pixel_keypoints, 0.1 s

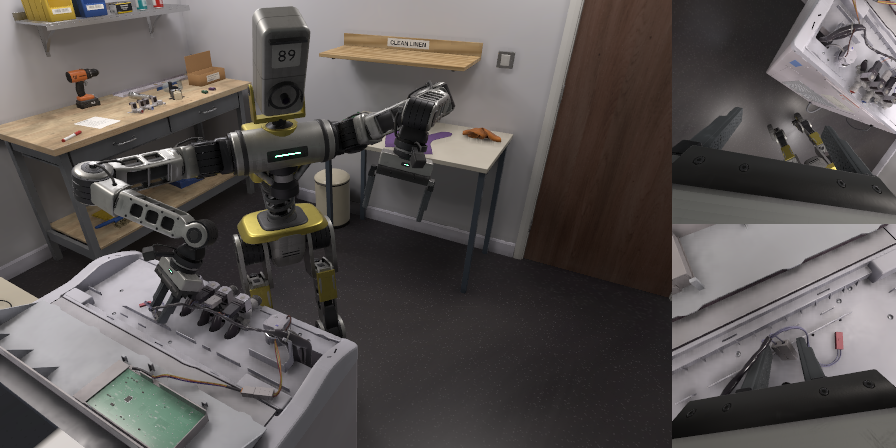R -401 200 1027, -50 86 14, -66 -48 58, 35. L 125 -34 998, -21 91 35, -96 -26 8, 110. Base. Camera 726, -2 -86 -52

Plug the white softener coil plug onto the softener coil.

R348565499328641500318619500 L570398500 B500500500
